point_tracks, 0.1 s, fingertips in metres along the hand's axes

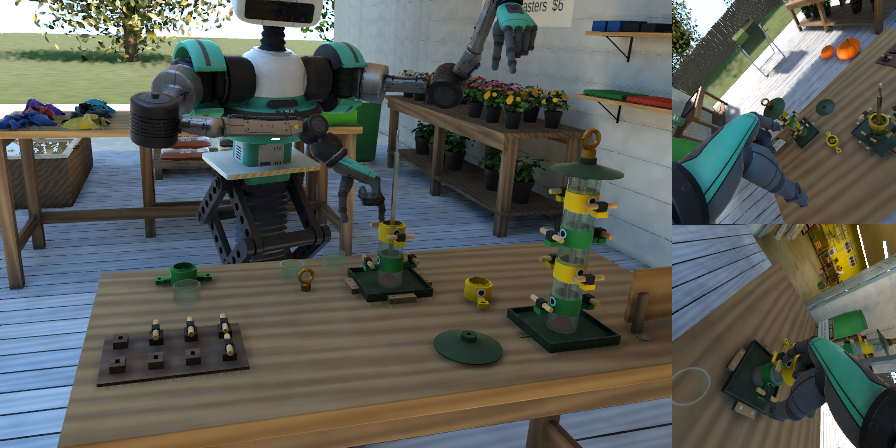R 62 -18 1342, 7 100 2, 97 -7 21, 47, tips 15 4 124, 17 89 126, 7 44 74, -10 40 66, -21 40 59. L 365 -342 1300, -3 95 30, -7 -31 95, 72, tips 15 12 123, 15 -106 124, 6 -43 74, -10 -40 66, -21 -39 60. Base. Camera 546, 3 -95 -31
0: (359.0, 161.3, 1.339)
1: (348.0, 215.8, 1.334)
2: (376.9, 213.8, 1.349)
3 thumb: (0.015, 0.004, 0.124)
4 index: (0.017, 0.089, 0.126)
5 middle: (0.007, 0.044, 0.074)
6 ring: (-0.010, 0.040, 0.066)
7 little: (-0.021, 0.040, 0.059)
10: (509.7, 7.0, 1.264)
11: (496.2, 64.6, 1.344)
12: (510.4, 66.9, 1.257)
13 thumb: (0.015, 0.012, 0.123)
14 index: (0.015, -0.106, 0.124)
15 middle: (0.006, -0.043, 0.074)
16 ring: (-0.010, -0.040, 0.066)
17 little: (-0.021, -0.039, 0.060)
base: (0.000, 0.000, 0.000)

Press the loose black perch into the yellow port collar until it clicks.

0: (361.0, 154.4, 1.337)
1: (347.9, 208.7, 1.336)
2: (376.9, 207.6, 1.351)
4 index: (0.019, 0.088, 0.126)
10: (510.3, 7.1, 1.264)
11: (496.7, 64.6, 1.344)
12: (510.9, 67.0, 1.257)
14 index: (0.016, -0.106, 0.124)
